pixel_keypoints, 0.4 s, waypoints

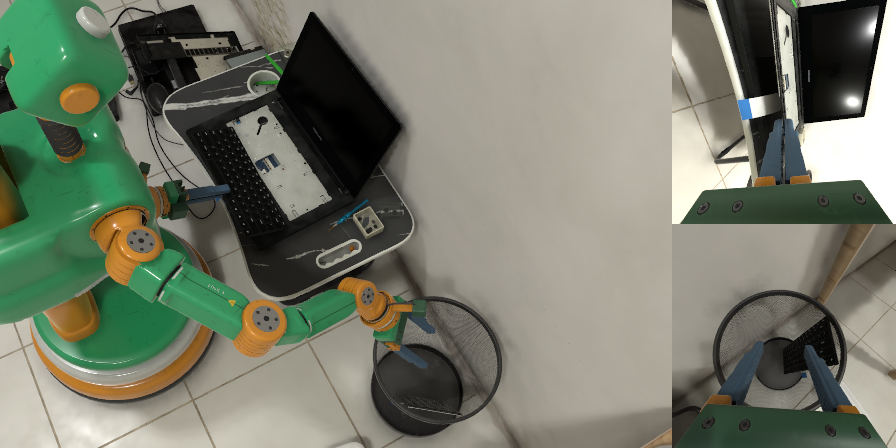R 171 235 1357, 59 50 63, -27 86 -44, 60. L -244 -71 1518, 80 -18 57, 39 -57 -72, 2. Camera 1649, 6 -45 -89

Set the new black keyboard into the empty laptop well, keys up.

R555621453 L349440487400427494397434490
